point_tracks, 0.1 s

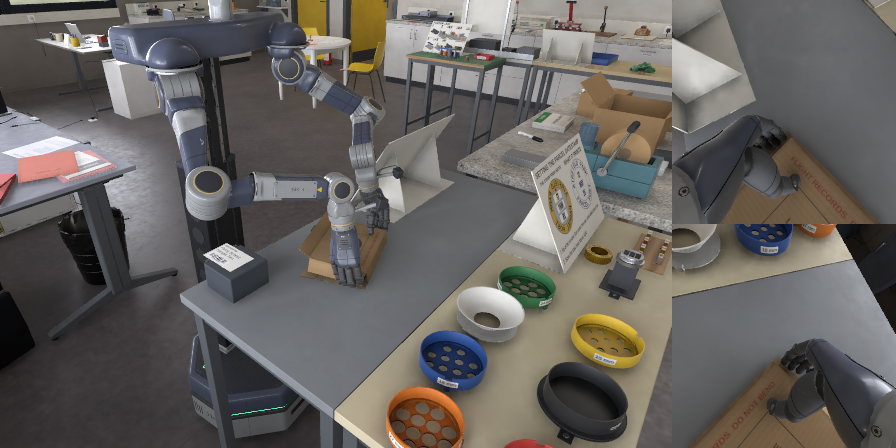R 57 116 1172, 20 52 83, -3 85 -53, 56, tips 17 15 124, 21 86 126, 4 86 125, -12 86 122, -28 88 110. L 121 22 1334, -12 99 2, -52 -5 -85, 56, tips 16 -15 124, 21 -87 125, 4 -85 125, -13 -86 122, -27 -86 110. Base. Camera 730, 1 -86 -50
0: (348.6, 244.9, 1.072)
1: (356.5, 254.1, 1.192)
2: (356.4, 280.1, 1.151)
3: (0.017, 0.015, 0.124)
4: (0.021, 0.086, 0.126)
5: (0.004, 0.086, 0.125)
6: (-0.012, 0.086, 0.122)
7: (-0.028, 0.088, 0.110)
10: (380.3, 190.6, 1.332)
11: (369.7, 229.9, 1.302)
12: (380.8, 230.7, 1.367)
13: (0.016, -0.015, 0.124)
14: (0.021, -0.087, 0.125)
15: (0.004, -0.085, 0.125)
16: (-0.013, -0.086, 0.122)
17: (-0.027, -0.086, 0.110)
base: (0.000, 0.000, 0.000)

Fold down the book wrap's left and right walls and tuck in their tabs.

0: (348.1, 244.3, 1.073)
1: (356.1, 253.2, 1.193)
2: (356.0, 280.2, 1.151)
3: (0.016, 0.010, 0.124)
4: (0.022, 0.085, 0.126)
5: (0.004, 0.085, 0.125)
10: (380.0, 190.3, 1.331)
11: (369.5, 229.6, 1.302)
12: (380.5, 230.5, 1.365)
13: (0.016, -0.016, 0.124)
14: (0.021, -0.084, 0.125)
15: (0.004, -0.084, 0.125)
17: (-0.028, -0.089, 0.109)
